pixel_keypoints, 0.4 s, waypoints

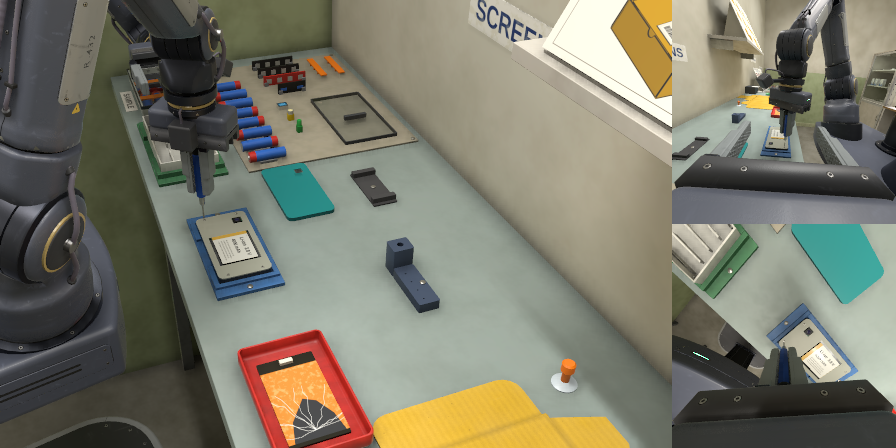R -193 -57 1051, -1 82 58, 96 17 -21, 12. L -242 -220 1134, 37 54 -76, -93 20 -31, 94. Base. Camera 640, 1 -82 -58

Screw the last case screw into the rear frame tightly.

R356329502358443498372442507 L328244500 B500500500
